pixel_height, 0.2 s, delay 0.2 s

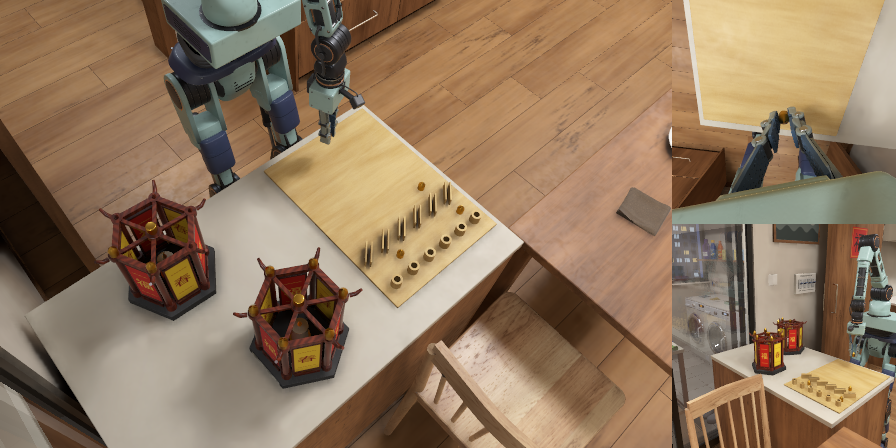R 27 1077 928, 1 100 0, -43 0 -90, 17. Base. Camera 1190, 4 85 52, 100 -4 0

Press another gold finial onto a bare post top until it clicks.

R303147146500510501493 B500500500
